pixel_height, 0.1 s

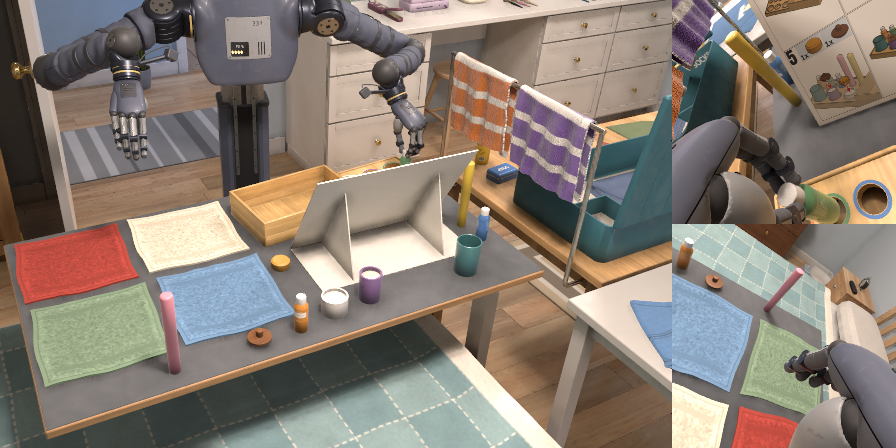R -418 711 1457, 0 100 0, 23 0 -97, 96, tips 15 -12 123, 21 106 124, 4 106 125, -13 107 122, -28 104 102. L 222 874 1779, 2 100 0, -70 1 71, 13, tips 15 -32 124, 23 -59 125, 7 -60 125, -10 -42 56, -22 -42 51. Base. Camera 1004, 2 53 85, 100 -3 0

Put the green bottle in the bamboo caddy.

R140141293 L405152125499500499488t502481493i498510497m499510496r500500500l500500500 B500500500
